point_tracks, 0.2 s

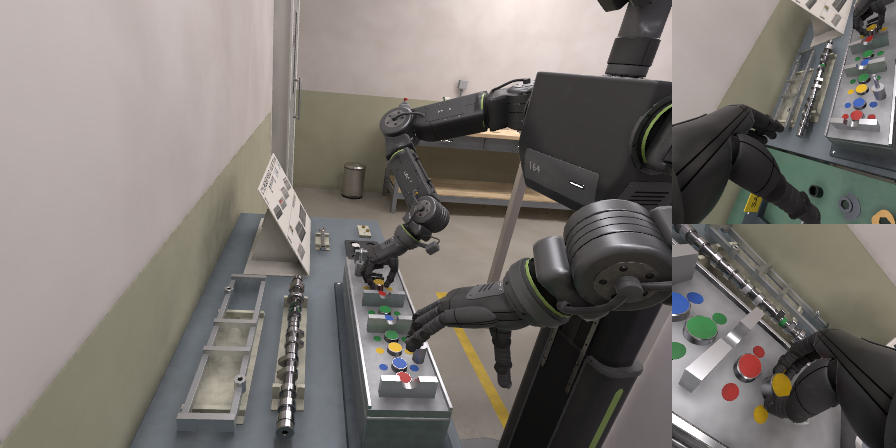R 102 140 918, -8 92 40, -100 -5 -8, 23, tips 12 21 104, 20 56 105, 5 57 105, -8 35 50, -18 34 45. L 143 152 443, -8 92 39, 79 30 -54, 81, tips 13 10 103, 18 -89 104, 3 -90 105, -11 -90 102, -24 -88 86. Base. Camera 1454, 8 -91 -40
0: (384.2, 236.4, 0.871)
1: (386.7, 282.3, 0.920)
2: (369.0, 281.7, 0.917)
3: (0.012, 0.021, 0.104)
4: (0.020, 0.056, 0.105)
5: (0.005, 0.057, 0.105)
6: (-0.008, 0.035, 0.050)
7: (-0.018, 0.034, 0.045)
10: (484.2, 264.2, 0.396)
11: (504.3, 378.3, 0.416)
12: (419.8, 335.4, 0.470)
13: (0.013, 0.010, 0.103)
14: (0.018, -0.089, 0.104)
15: (0.003, -0.090, 0.105)
16: (-0.011, -0.090, 0.102)
17: (-0.024, -0.088, 0.086)
base: (0.000, 0.000, 0.000)

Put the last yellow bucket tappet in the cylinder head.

0: (384.8, 237.4, 0.872)
1: (383.8, 283.1, 0.920)
2: (372.4, 282.6, 0.918)
3: (0.013, 0.028, 0.103)
4: (0.019, 0.052, 0.104)
5: (0.005, 0.055, 0.104)
6: (-0.008, 0.034, 0.050)
10: (484.0, 264.1, 0.396)
11: (504.2, 378.2, 0.417)
12: (419.7, 335.4, 0.471)
